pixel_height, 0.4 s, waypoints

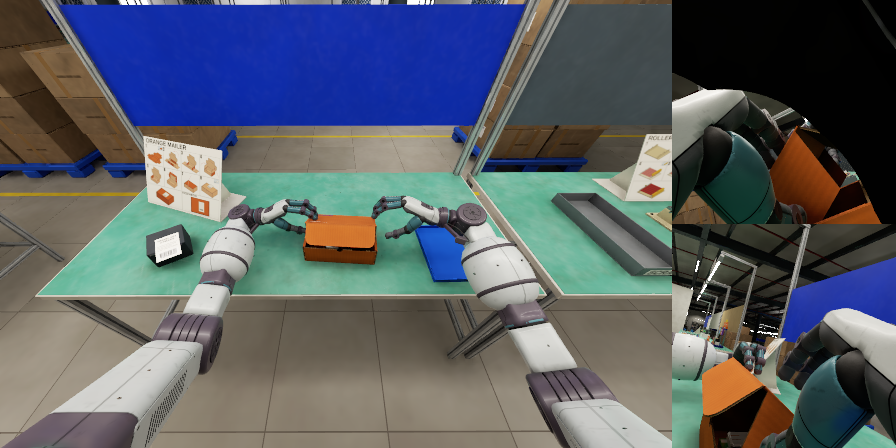R 157 525 526, -78 63 2, -56 -71 42, 64, tips 20 15 153, 30 99 154, 5 99 154. L -97 561 565, 90 42 -10, -43 90 -4, 55, tips 21 -21 153, 29 -97 155, 6 -94 154. Base. Head 0 45. Camera 690, 0 71 71, 100 0 0

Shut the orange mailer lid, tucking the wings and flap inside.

R380223191461534485499t501501500i500500500m500500500 L308223127500500500500t500501500i500503500m500500500 B500500500
